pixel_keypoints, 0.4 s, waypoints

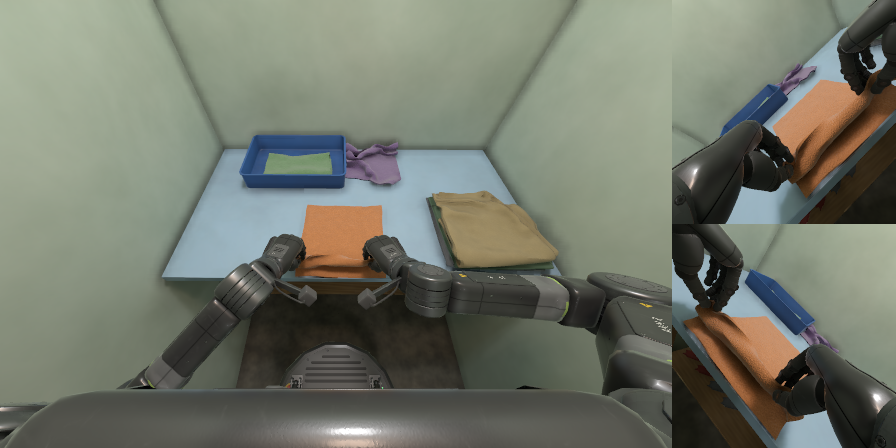R 91 98 596, -9 38 92, -33 -88 33, 4, tips 16 37 125, 22 57 127, 4 54 126, -13 54 122, -27 53 109. L -98 93 588, 7 37 93, -25 91 -34, 1, tips 14 -40 124, 22 -56 127, 4 -56 125, -13 -53 122, -27 -54 110. Base. Head 0 52. Camera 594, 0 -60 -80

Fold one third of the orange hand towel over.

R546537501536566495530547504t498491499i498508496m500512499r500511500l499512500 L451535503460565495464544507t501511500i498489497m500489500r500489500l500490500
